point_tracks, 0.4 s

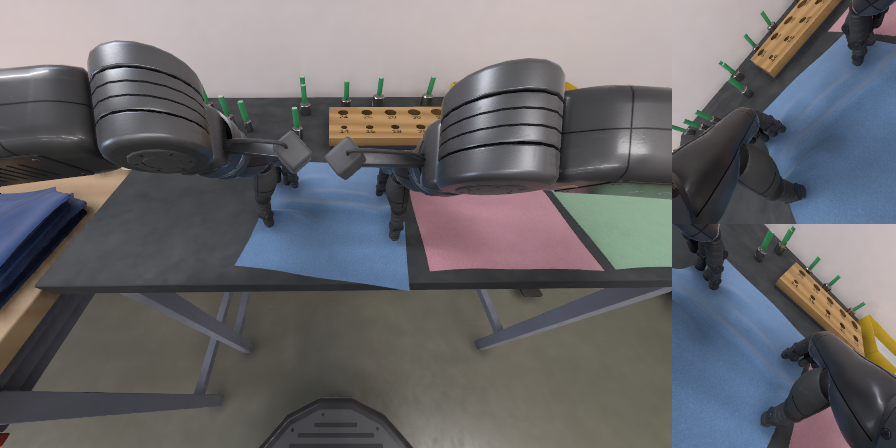R 87 -26 374, 0 60 80, -6 -80 60, 82, tips 15 -1 126, 21 93 128, 4 98 125, -13 96 122, -27 96 106. L -96 -41 386, 0 61 80, -26 77 -58, 81, tips 15 -2 125, 21 -97 127, 4 -100 125, -13 -97 121, -28 -97 106. Base. Head 0 31. Camera 296, 0 -61 -79
0: (405.7, 144.6, 0.278)
1: (394.1, 232.9, 0.344)
2: (381.7, 186.2, 0.404)
3: (0.015, -0.001, 0.126)
4: (0.021, 0.093, 0.128)
5: (0.004, 0.098, 0.125)
6: (-0.013, 0.096, 0.122)
7: (-0.027, 0.096, 0.106)
10: (261.1, 135.4, 0.291)
11: (266.2, 221.6, 0.357)
12: (290.3, 179.9, 0.416)
13: (0.015, -0.002, 0.125)
14: (0.021, -0.097, 0.127)
15: (0.004, -0.100, 0.125)
16: (-0.013, -0.097, 0.121)
17: (-0.028, -0.097, 0.106)
base: (0.000, 0.000, 0.000)
head: (-0.001, 0.548)

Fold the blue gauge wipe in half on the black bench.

0: (405.7, 146.0, 0.280)
1: (393.0, 228.4, 0.351)
2: (383.0, 191.2, 0.400)
3: (0.016, 0.010, 0.127)
4: (0.021, 0.089, 0.127)
5: (0.004, 0.095, 0.125)
6: (-0.013, 0.093, 0.122)
7: (-0.027, 0.094, 0.107)
10: (261.5, 136.5, 0.293)
11: (268.9, 217.8, 0.364)
12: (288.6, 183.6, 0.413)
13: (0.016, -0.016, 0.125)
14: (0.021, -0.091, 0.127)
15: (0.004, -0.095, 0.125)
16: (-0.012, -0.094, 0.121)
17: (-0.028, -0.095, 0.107)
head: (-0.001, 0.545)
